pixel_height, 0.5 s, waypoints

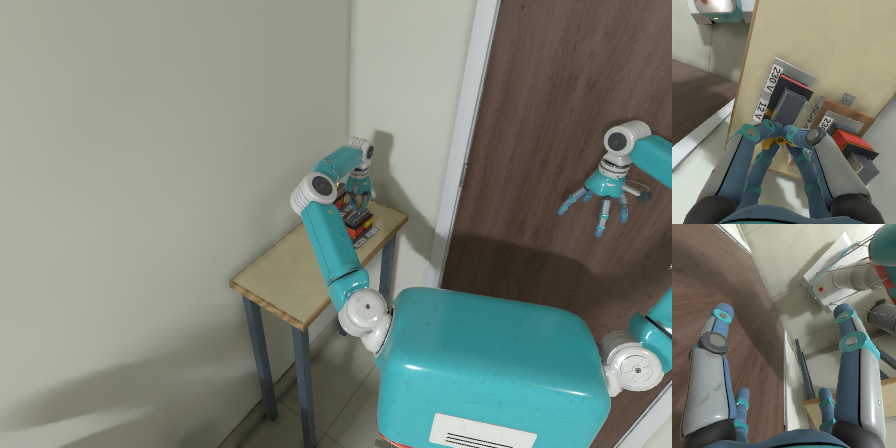R 643 679 876, 0 100 0, -97 0 22, 126, tips 0 -73 123, 72 0 123, 0 72 123, -72 0 123. L 69 866 1160, 0 100 0, -86 0 -51, 10, tips 0 6 123, 10 0 123, 0 -17 123, -13 0 123. Base. Camera 986, 0 63 78, 100 0 0

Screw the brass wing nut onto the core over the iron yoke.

R591213307500500500500 L356210104500518500490t501491495i490500495m502512495r506500497 B500500500
